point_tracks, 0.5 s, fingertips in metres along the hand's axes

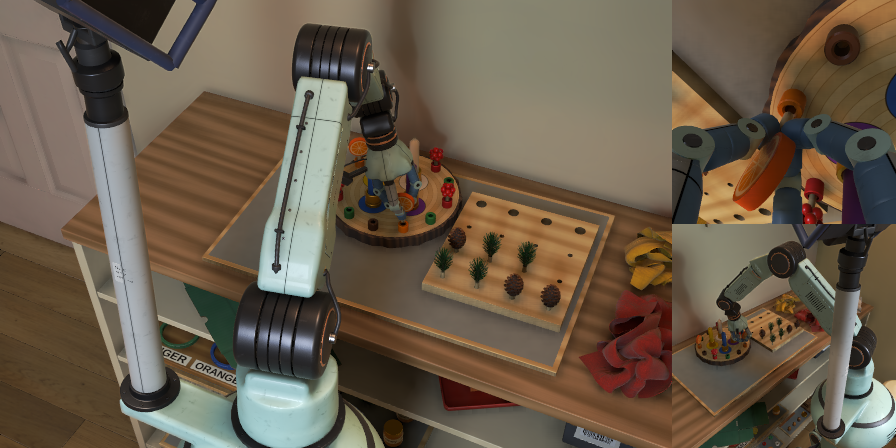R 126 -28 1746, 27 81 52, 13 -57 81, 2, tips 0 -12 146, 6 3 143, -5 6 144. Base. Camera 1258, -4 -73 -68
0: (385.7, 155.5, 1.683)
1: (400.2, 211.6, 1.737)
2: (401.0, 205.3, 1.755)
3 thumb: (0.000, -0.012, 0.146)
4 index: (0.006, 0.003, 0.143)
5 middle: (-0.005, 0.006, 0.144)
base: (0.000, 0.000, 0.000)

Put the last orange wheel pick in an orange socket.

0: (385.8, 158.2, 1.687)
1: (400.3, 213.9, 1.742)
2: (401.1, 208.1, 1.758)
3 thumb: (0.000, -0.004, 0.143)
4 index: (0.001, 0.001, 0.141)
5 middle: (0.000, 0.000, 0.141)
